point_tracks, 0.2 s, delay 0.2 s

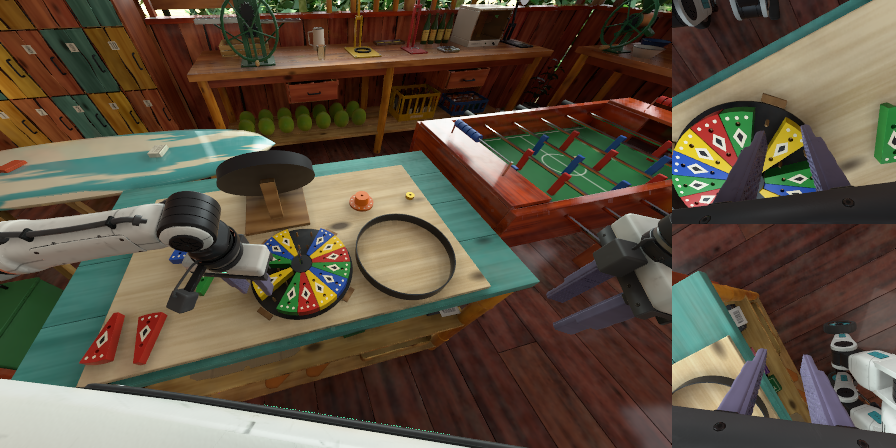R 378 143 372, 0 66 75, -38 70 -61, 45. L -177 142 498, 3 56 83, -100 -5 7, 45. Base. Head 7 49. Camera 558, 0 -66 -75
0: (635.3, 274.2, 0.282)
1: (557.7, 292.1, 0.392)
2: (567.0, 328.3, 0.353)
10: (234.1, 264.7, 0.399)
11: (241.5, 285.7, 0.501)
12: (269.8, 287.8, 0.496)
base: (0.000, 0.000, 0.000)
head: (0.120, 0.851)

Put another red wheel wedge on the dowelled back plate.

0: (635.4, 274.3, 0.282)
1: (557.8, 292.1, 0.392)
2: (567.2, 328.4, 0.353)
10: (181.1, 266.0, 0.397)
11: (197.1, 291.0, 0.492)
12: (226.7, 289.7, 0.493)
